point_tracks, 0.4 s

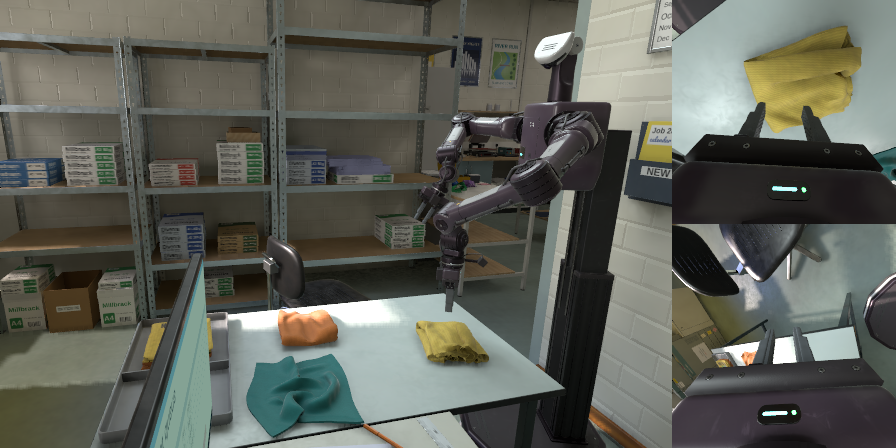R 340 -21 1705, -48 84 25, 87 49 5, 26. L 351 251 1315, -4 99 13, -32 11 -94, 52. Base. Camera 662, 2 -97 -24
0: (436.0, 192.1, 1.676)
1: (414.9, 215.0, 1.704)
2: (424.7, 220.5, 1.707)
10: (451.2, 266.1, 1.299)
11: (447.7, 307.5, 1.281)
12: (449.1, 300.6, 1.349)
base: (0.000, 0.000, 0.000)

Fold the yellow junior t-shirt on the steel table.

0: (436.0, 192.1, 1.676)
1: (414.9, 215.0, 1.704)
2: (424.7, 220.5, 1.706)
10: (456.3, 269.6, 1.269)
11: (448.6, 311.3, 1.259)
12: (456.7, 304.9, 1.317)
